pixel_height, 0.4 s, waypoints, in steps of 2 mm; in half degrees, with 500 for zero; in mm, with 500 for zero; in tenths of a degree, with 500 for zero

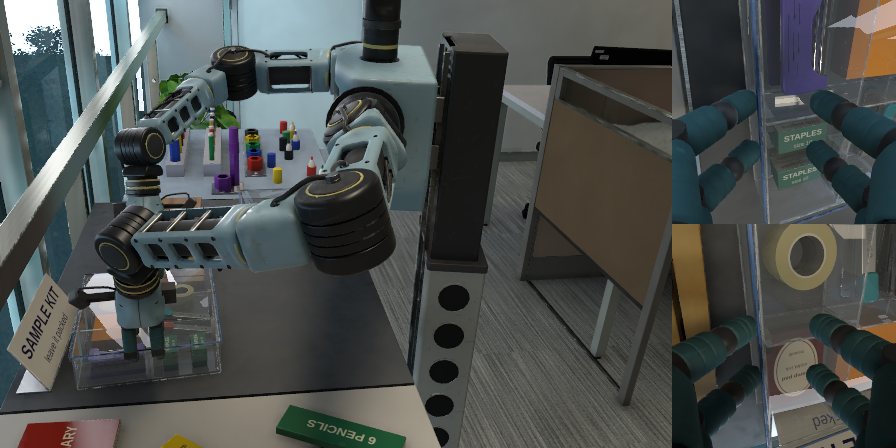R -315 579 1017, 8 94 -33, 22 -34 -91, 30, tips 18 -23 131, 19 23 131, -19 23 131, -19 -23 130. L -263 580 804, -8 94 33, -23 -34 91, 30, tips 19 23 131, 19 -23 131, -19 -23 131, -19 23 131. Base. Camera 1451, 2 42 91, 100 -4 0

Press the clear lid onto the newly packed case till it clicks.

R149273432500500500497t500503500i500500500m500500500r500504500 L147344431501500500496i500504500m500504499r500500500 B500500500
